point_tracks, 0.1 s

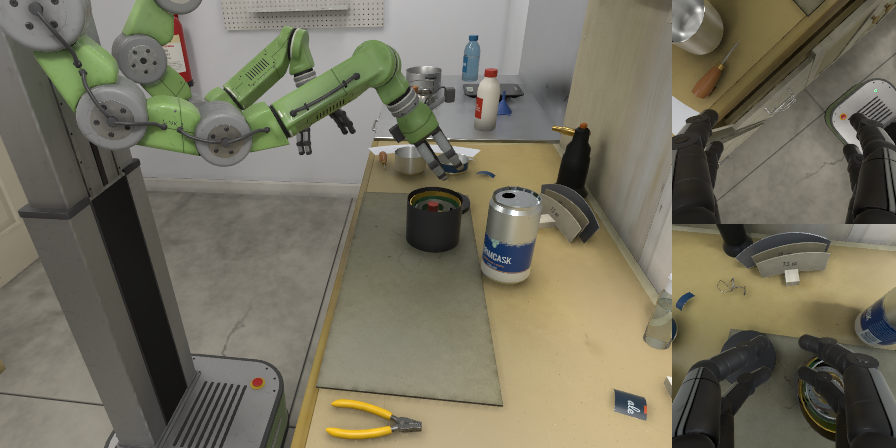R 228 -121 969, 62 68 40, 0 50 -86, 29, tips 18 -22 147, 18 23 147, -18 22 146, -18 -22 146. L -24 -226 1269, 33 89 32, -77 45 -45, 126, tips 18 74 147, 18 -74 147, -18 -74 147, -18 74 147. Base. Camera 531, -4 -86 -50
0: (414.5, 119.0, 0.921)
1: (444.4, 159.4, 0.989)
2: (449.2, 168.8, 0.948)
3: (0.018, -0.022, 0.147)
4: (0.018, 0.023, 0.147)
5: (-0.018, 0.022, 0.146)
6: (-0.018, -0.022, 0.146)
10: (310.6, 94.8, 1.230)
11: (304.1, 148.8, 1.236)
12: (346.6, 128.8, 1.302)
13: (0.018, 0.074, 0.147)
14: (0.018, -0.074, 0.147)
15: (-0.018, -0.074, 0.147)
16: (-0.018, 0.074, 0.147)
base: (0.000, 0.000, 0.000)

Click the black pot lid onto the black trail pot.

0: (416.1, 120.7, 0.966)
1: (446.3, 157.6, 1.034)
2: (451.2, 166.7, 0.992)
4: (0.018, 0.022, 0.146)
10: (310.6, 94.9, 1.230)
11: (304.1, 148.8, 1.236)
12: (346.6, 128.8, 1.302)
